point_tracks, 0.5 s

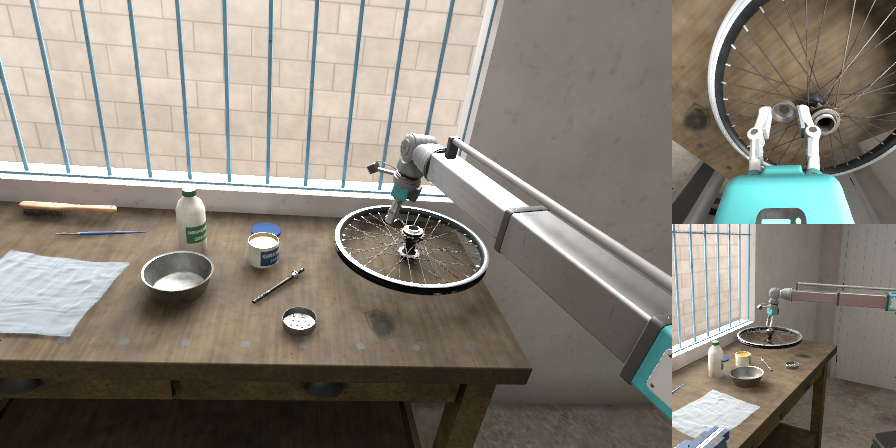R 145 -20 1180, -26 80 54, 44 -40 81, 27. Camera 695, 9 -87 -49
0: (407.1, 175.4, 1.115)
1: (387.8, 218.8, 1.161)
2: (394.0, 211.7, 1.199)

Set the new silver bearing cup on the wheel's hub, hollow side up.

0: (432.5, 171.7, 1.150)
1: (413.5, 211.0, 1.210)
2: (416.3, 208.3, 1.225)
